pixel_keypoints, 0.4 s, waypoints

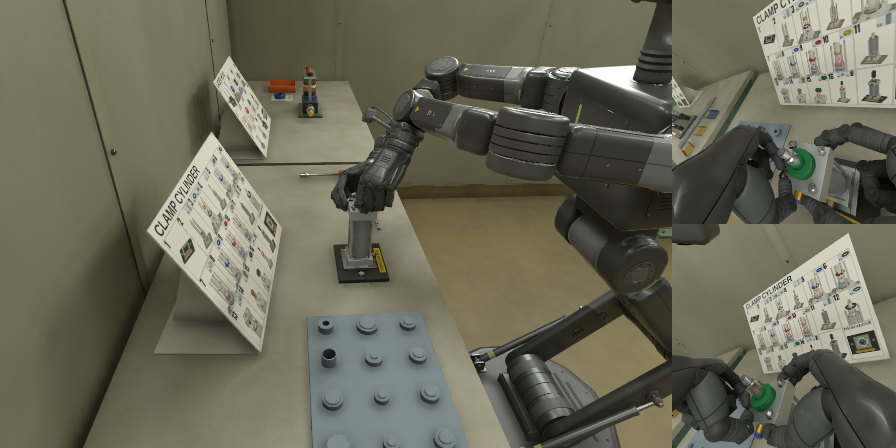R 53 -46 964, 7 78 -62, -100 3 -8, 52, tips 15 13 124, 24 79 126, 7 79 125, -10 43 56, -22 42 51. L 79 -26 926, -2 85 53, 63 -40 66, 2, tips 17 -35 106, 19 -59 106, 6 -44 70, -9 -40 62, -21 -39 56. Base. Camera 614, 2 -85 -53

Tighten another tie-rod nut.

R517411499536467499510468500t504537490i498480497m499481494r500500500l501500501 L541403501538477500537483501t500497499i499501500m500500504r500500503l500500503 B500500500
